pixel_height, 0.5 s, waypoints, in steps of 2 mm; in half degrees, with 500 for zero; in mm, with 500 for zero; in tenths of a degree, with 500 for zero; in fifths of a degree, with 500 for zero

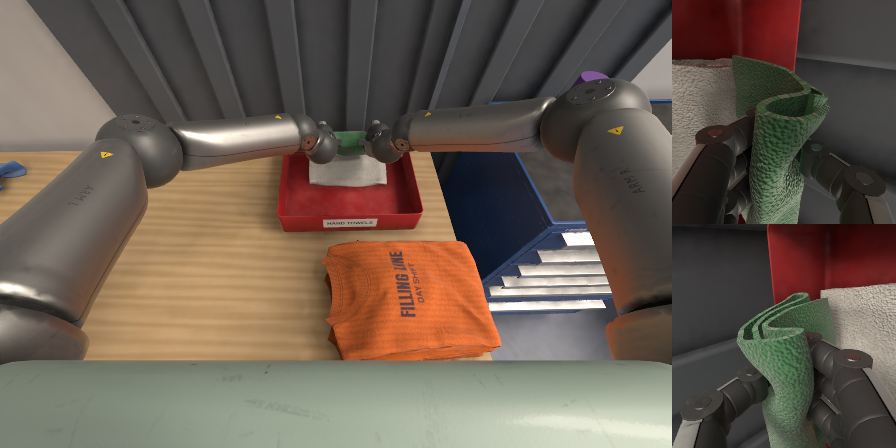R 114 572 680, -3 58 82, 2 82 -58, 5, tips 0 -11 145, 23 2 146, 0 11 147, -23 3 146. L -39 572 677, -2 58 81, -1 -81 58, 6, tips 0 12 145, 23 -2 146, 0 -12 147, -23 -3 147. Base. Head 0 57. Camera 1493, 0 84 54, 100 0 0

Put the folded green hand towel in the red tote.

R372151447500500500495t500513494i500495498m500491497r500494497 L322152446500500499494t500486494i500505497m500510496r500507497 B500500500
